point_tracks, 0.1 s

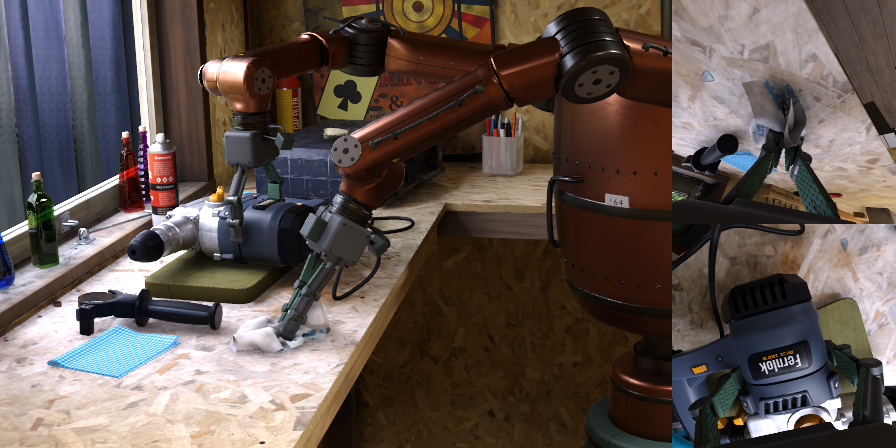R -139 8 1948, 4 96 27, -45 26 -86, 121. L -71 151 1638, -48 87 3, 36 22 -91, 4. Camera 587, -3 -97 -25
0: (252.5, 161.5, 1.916)
1: (276.3, 217.5, 2.009)
2: (236.0, 238.2, 1.887)
10: (326.1, 253.5, 1.635)
11: (289.9, 326.2, 1.627)
12: (284.8, 321.2, 1.649)

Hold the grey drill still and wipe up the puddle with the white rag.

0: (254.9, 159.4, 1.911)
1: (276.7, 217.2, 1.998)
2: (239.0, 235.3, 1.884)
10: (323.8, 255.9, 1.632)
11: (287.3, 328.4, 1.626)
12: (283.0, 324.2, 1.644)
